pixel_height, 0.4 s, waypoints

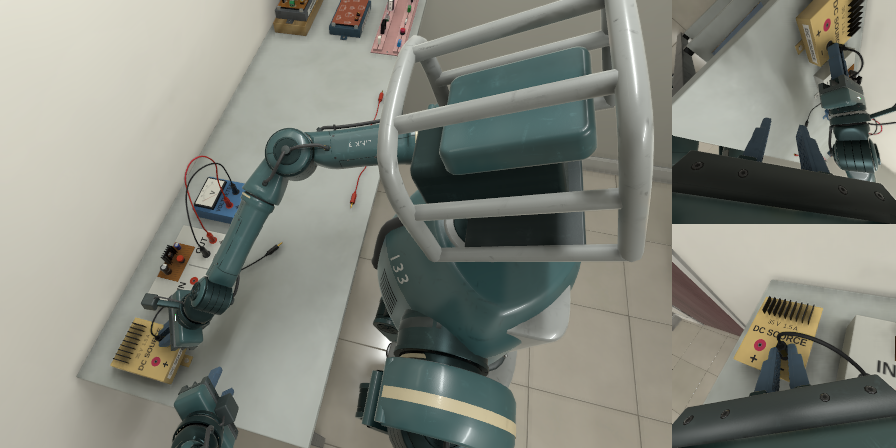R -413 842 224, -69 70 -18, -26 -1 96, 12. L -249 758 115, -9 77 64, -38 -62 69, 36. Base. Camera 909, -5 86 51, 100 5 0

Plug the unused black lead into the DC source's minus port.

R165337060500500499488 L219384150499500501500 B500500500
